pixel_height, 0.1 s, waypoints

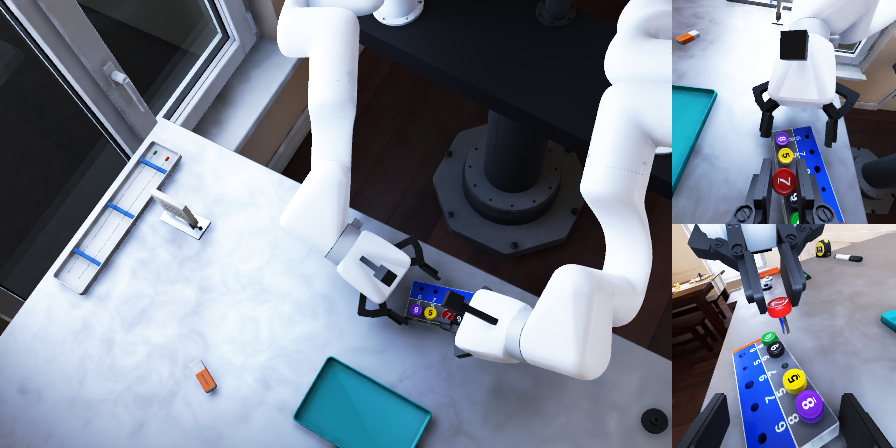R -31 1265 414, 77 38 -51, -62 25 -75, 89. L 29 1191 353, -65 64 41, 45 -11 88, 21. Camera 1307, -13 91 40, 99 14 0

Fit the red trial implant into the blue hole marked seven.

R415293042500499500500 L452316116499500499479
